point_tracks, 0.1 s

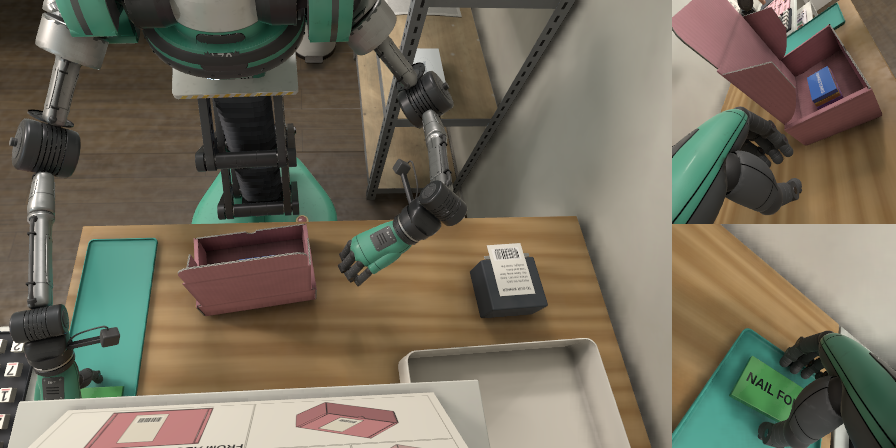R -460 338 808, -5 44 90, 4 90 -44, 67, tips 15 6 124, 22 87 125, 4 88 125, -13 88 122, -27 89 109. L 47 74 849, -15 47 87, 91 -28 31, 25, tips 15 -26 124, 21 -67 125, 4 -66 125, -13 -67 122, -28 -69 109. Base. Camera 1696, 5 -43 -90
0: (58.1, 396.4, 0.700)
1: (96.7, 377.2, 0.827)
2: (86.9, 426.8, 0.789)
3: (0.015, 0.006, 0.124)
4: (0.022, 0.087, 0.125)
5: (0.004, 0.088, 0.125)
6: (-0.013, 0.088, 0.122)
7: (-0.027, 0.089, 0.109)
10: (372.1, 233.1, 0.744)
11: (368.5, 256.8, 0.856)
12: (348.2, 263.8, 0.842)
13: (0.015, -0.026, 0.124)
14: (0.021, -0.067, 0.125)
15: (0.004, -0.066, 0.125)
16: (-0.013, -0.067, 0.122)
17: (-0.028, -0.069, 0.109)
base: (0.000, 0.000, 0.000)

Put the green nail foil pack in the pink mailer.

0: (58.3, 396.4, 0.701)
1: (96.7, 378.3, 0.826)
2: (87.3, 425.6, 0.790)
3: (0.015, 0.009, 0.124)
4: (0.021, 0.083, 0.125)
5: (0.004, 0.085, 0.125)
6: (-0.013, 0.085, 0.122)
7: (-0.028, 0.088, 0.109)
10: (372.2, 233.1, 0.744)
11: (368.7, 256.7, 0.856)
12: (348.2, 263.8, 0.842)
14: (0.021, -0.067, 0.126)
17: (-0.027, -0.069, 0.109)
